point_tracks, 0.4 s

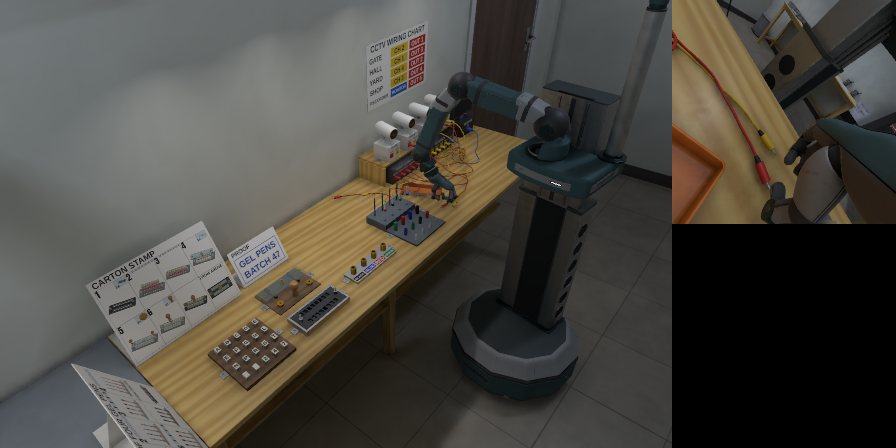R 461 -93 2128, 0 87 50, 89 23 -39, 16, tips 17 25 107, 17 69 108, 6 44 74. Base. Camera 1243, -6 -80 -59
0: (445.0, 176.1, 2.068)
1: (437.9, 200.6, 2.135)
2: (446.0, 202.4, 2.121)
3: (0.017, 0.025, 0.107)
4: (0.017, 0.069, 0.108)
5: (0.006, 0.044, 0.074)
base: (0.000, 0.000, 0.000)

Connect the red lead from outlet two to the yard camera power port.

0: (444.1, 182.4, 2.086)
1: (436.8, 206.4, 2.153)
2: (445.0, 208.2, 2.139)
base: (0.000, 0.000, -0.001)
